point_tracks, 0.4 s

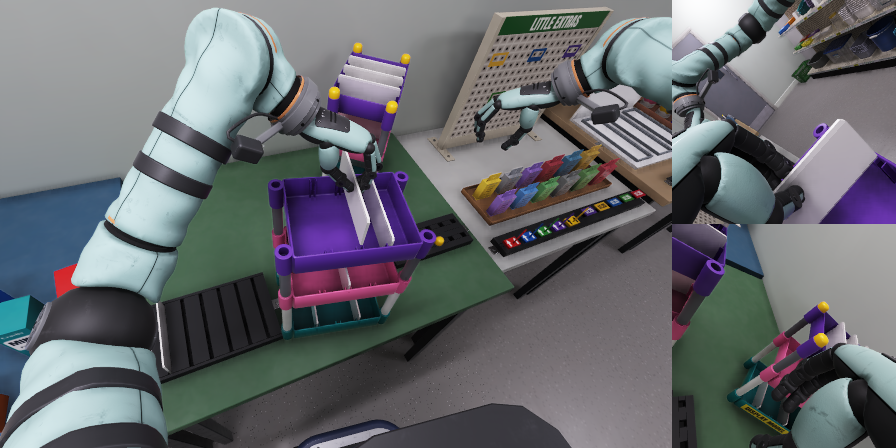R 282 -150 570, -11 61 79, -88 -42 20, 31, tips 13 18 104, 18 61 105, 3 61 105. L 22 -52 432, 12 64 76, -99 13 5, 0, tips 15 -37 100, 18 -48 104, 4 -47 101. Base. Camera 1437, 11 -61 -79
0: (533.1, 73.0, 0.476)
1: (507.4, 144.0, 0.565)
2: (479.1, 133.5, 0.576)
3: (0.013, 0.018, 0.104)
4: (0.018, 0.061, 0.105)
5: (0.003, 0.061, 0.105)
10: (342.0, 102.7, 0.340)
11: (344.1, 185.8, 0.432)
12: (358.8, 183.8, 0.431)
13: (0.015, -0.037, 0.100)
14: (0.018, -0.048, 0.104)
15: (0.004, -0.047, 0.101)
base: (0.000, 0.000, 0.000)

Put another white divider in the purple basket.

0: (532.9, 73.0, 0.475)
1: (507.2, 144.0, 0.565)
2: (479.0, 133.5, 0.575)
4: (0.019, 0.061, 0.105)
10: (338.2, 115.6, 0.352)
11: (342.0, 193.8, 0.444)
12: (356.4, 191.9, 0.442)
13: (0.016, -0.045, 0.097)
14: (0.018, -0.043, 0.102)
15: (0.004, -0.044, 0.099)
